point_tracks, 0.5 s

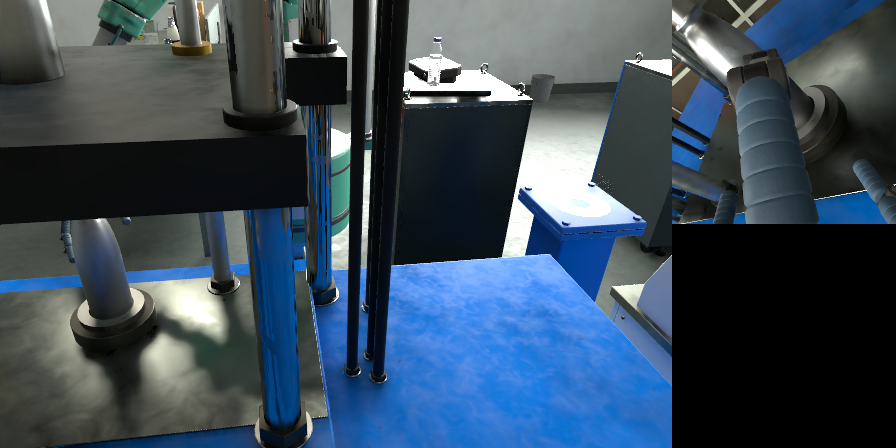R -470 16 942, 50 62 -60, -85 26 -45, 128. Camera 644, 0 -87 -49
0: (74.5, 194.5, 1.015)
1: (127.2, 221.5, 0.976)
2: (42.7, 242.1, 0.909)

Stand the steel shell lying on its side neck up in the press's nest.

0: (72.2, 164.9, 1.058)
1: (124.8, 199.2, 1.041)
2: (45.9, 217.2, 0.973)
